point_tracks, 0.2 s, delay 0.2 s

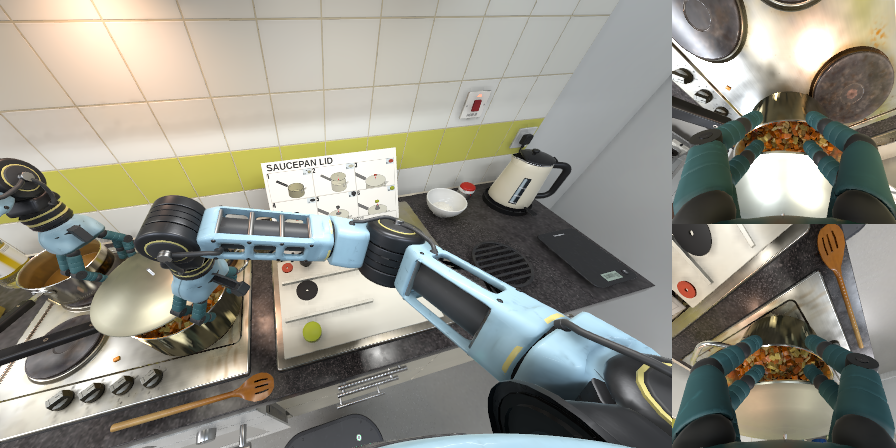R -249 149 452, -19 64 74, -30 68 -67, 44, tips 19 -30 131, 19 30 131, -19 30 131, -19 -30 131. L -503 94 508, 17 73 66, 29 -67 68, 44, tips 19 30 131, 19 -30 131, -19 -31 131, -19 30 131. Base. Camera 618, 0 -71 -71
0: (195.6, 267.5, 0.363)
1: (221.7, 283.6, 0.473)
2: (200.5, 312.0, 0.430)
3: (0.019, -0.030, 0.131)
4: (0.019, 0.030, 0.131)
5: (-0.019, 0.030, 0.131)
6: (-0.019, -0.030, 0.131)
10: (61.8, 226.1, 0.429)
11: (126.1, 253.8, 0.530)
12: (99.0, 276.2, 0.487)
13: (0.019, 0.030, 0.131)
14: (0.019, -0.030, 0.131)
15: (-0.019, -0.031, 0.131)
16: (-0.019, 0.030, 0.131)
base: (0.000, 0.000, 0.000)

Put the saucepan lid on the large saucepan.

0: (193.4, 268.0, 0.383)
1: (224.8, 285.4, 0.492)
2: (204.3, 313.0, 0.449)
5: (-0.019, 0.021, 0.130)
6: (-0.019, -0.022, 0.130)
10: (77.2, 228.4, 0.442)
11: (134.2, 254.8, 0.545)
12: (108.0, 276.5, 0.501)
15: (-0.019, -0.026, 0.131)
16: (-0.019, 0.025, 0.130)
